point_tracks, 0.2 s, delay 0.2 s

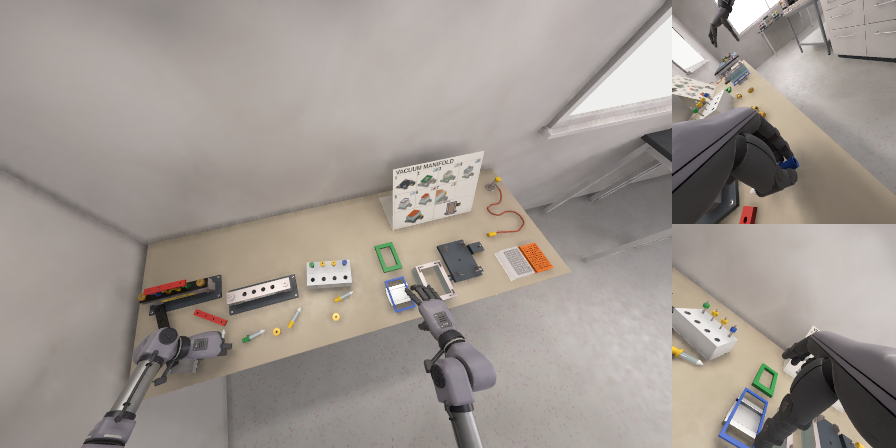R 255 269 717, -9 15 98, -25 -96 12, 96, tips 15 -12 123, 26 105 124, 5 106 125, -16 106 122, -40 102 103. L -414 457 802, 1 51 86, -99 12 -5, 13, tips 15 -31 124, 21 -57 126, 5 -62 125, -12 -43 56, -28 -40 51. Base. Head 0 62. Camera 968, 0 -47 -88
0: (434.3, 316.8, 0.599)
1: (420.0, 325.4, 0.710)
2: (409.4, 288.9, 0.725)
3: (0.015, -0.012, 0.123)
4: (0.026, 0.105, 0.124)
5: (0.005, 0.106, 0.125)
6: (-0.016, 0.106, 0.122)
7: (-0.040, 0.102, 0.103)
10: (201.9, 349.6, 0.699)
11: (214.7, 351.2, 0.802)
12: (224.2, 349.8, 0.803)
13: (0.015, -0.031, 0.124)
14: (0.021, -0.057, 0.126)
15: (0.005, -0.062, 0.125)
16: (-0.012, -0.043, 0.056)
17: (-0.028, -0.040, 0.051)
base: (0.000, 0.000, 0.000)
head: (-0.001, 1.081)

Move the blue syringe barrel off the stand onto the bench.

0: (434.3, 316.8, 0.599)
1: (419.9, 325.3, 0.710)
2: (409.4, 288.8, 0.724)
10: (202.5, 351.3, 0.720)
11: (216.5, 353.3, 0.821)
12: (222.1, 352.5, 0.822)
13: (0.016, -0.042, 0.121)
14: (0.021, -0.051, 0.123)
15: (0.005, -0.058, 0.123)
